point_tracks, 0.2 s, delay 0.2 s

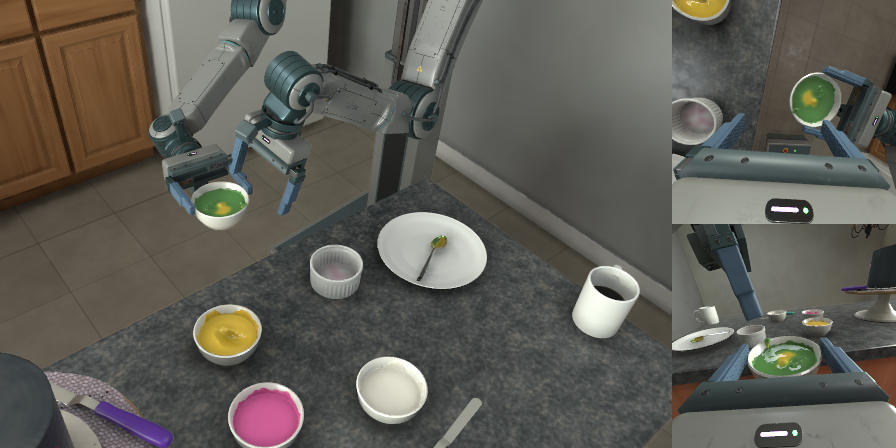R -207 -48 1132, 56 59 -58, -82 33 -46, 101. L -129 -64 1085, -32 73 61, -72 -60 35, 110. Camera 815, 7 -74 -67
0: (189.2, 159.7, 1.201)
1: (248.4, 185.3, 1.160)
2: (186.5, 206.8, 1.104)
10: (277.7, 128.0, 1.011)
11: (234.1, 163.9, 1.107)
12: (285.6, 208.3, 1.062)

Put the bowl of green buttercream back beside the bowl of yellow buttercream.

0: (189.2, 159.3, 1.201)
1: (246.2, 185.6, 1.157)
2: (188.9, 205.4, 1.106)
10: (225.1, 104.9, 1.021)
11: (196.2, 151.8, 1.121)
12: (242.6, 187.2, 1.056)
